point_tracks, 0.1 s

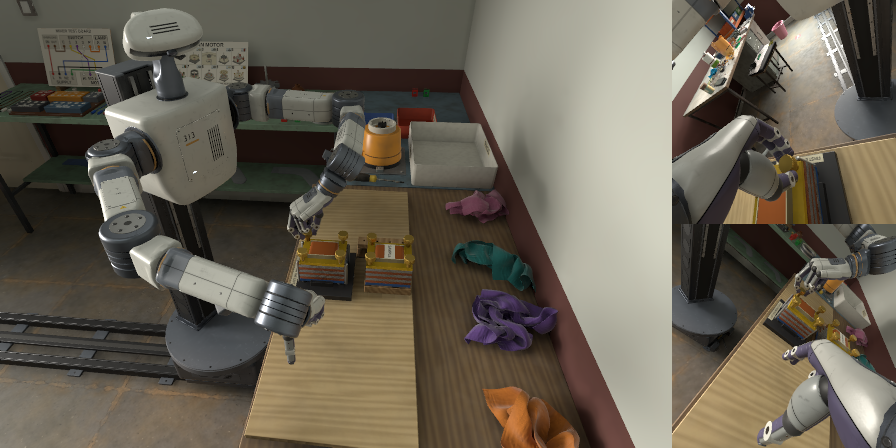R -78 215 813, 2 79 61, 11 -61 78, 96, tips 15 -10 123, 24 103 125, 6 105 125, -10 40 66, -21 39 60. L -76 21 1080, 3 80 59, 96 -18 20, 17, tips 15 -30 124, 23 -62 125, 6 -62 125, -10 -42 56, -22 -42 51. Base. Camera 807, -2 -79 -61
0: (290.8, 289.7, 0.740)
1: (290.1, 356.9, 0.768)
2: (300.9, 308.9, 0.859)
3: (0.015, -0.010, 0.123)
4: (0.024, 0.103, 0.125)
5: (0.006, 0.105, 0.125)
6: (-0.010, 0.040, 0.066)
7: (-0.021, 0.039, 0.060)
10: (302.7, 192.4, 1.009)
11: (313.0, 229.8, 1.084)
12: (299.3, 232.4, 1.077)
13: (0.015, -0.030, 0.124)
14: (0.023, -0.062, 0.125)
15: (0.006, -0.062, 0.125)
16: (-0.010, -0.042, 0.056)
17: (-0.022, -0.042, 0.051)
base: (0.000, 0.000, 0.000)

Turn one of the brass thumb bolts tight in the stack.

0: (290.4, 289.6, 0.740)
1: (289.8, 356.8, 0.768)
2: (300.6, 308.7, 0.859)
4: (0.024, 0.104, 0.125)
5: (0.006, 0.104, 0.125)
10: (302.4, 192.4, 1.009)
11: (309.8, 231.6, 1.078)
12: (301.9, 230.6, 1.082)
13: (0.018, -0.060, 0.112)
14: (0.021, -0.045, 0.119)
15: (0.005, -0.047, 0.118)
16: (-0.010, -0.043, 0.056)
base: (0.000, 0.000, 0.001)
